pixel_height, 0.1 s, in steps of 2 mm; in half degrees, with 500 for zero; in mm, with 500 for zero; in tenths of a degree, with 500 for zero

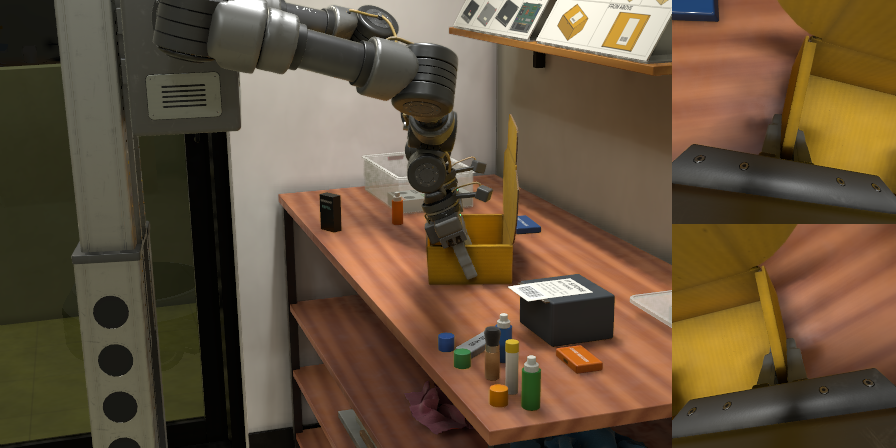R 231 599 1837, 38 93 -3, -9 1 -100, 9. L 250 606 2061, 36 93 -3, -9 0 -100, 9. Base. Camera 1406, -1 26 96, 100 3 0

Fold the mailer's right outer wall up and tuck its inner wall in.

R469272401499500500491 L465238402500500499527 B500500500
